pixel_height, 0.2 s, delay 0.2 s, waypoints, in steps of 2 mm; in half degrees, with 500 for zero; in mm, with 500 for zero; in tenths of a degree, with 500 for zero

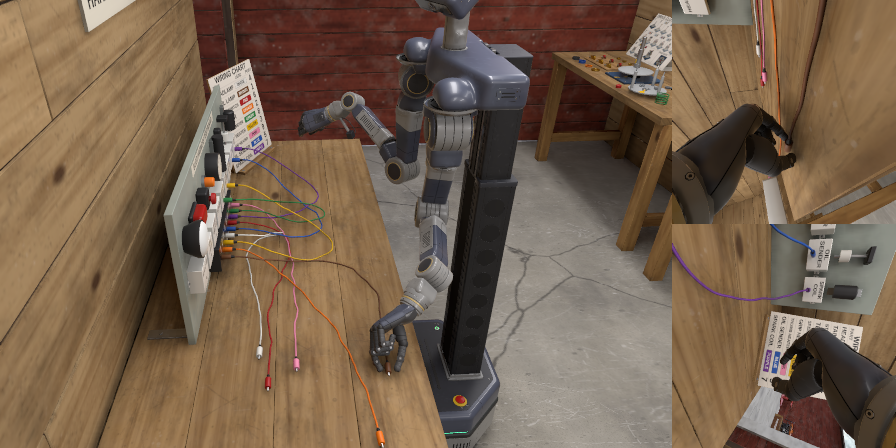R -111 761 1900, -36 64 67, -88 0 -48, 13, tips 15 27 125, 15 66 125, 6 44 74, -10 41 66, -21 40 59. L 117 901 866, 0 64 -77, 100 0 1, 12, tips 15 -27 125, 15 -66 125, 6 -44 75, -10 -40 66, -21 -40 59. Base. Camera 1733, 0 52 85, 100 0 0

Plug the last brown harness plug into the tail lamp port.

R306133486500500500499t500500499i500499500m500500500r500500500l500500499 L387365416500501500488t501490500i501509500m500500500r500500500l500500500 B500501500
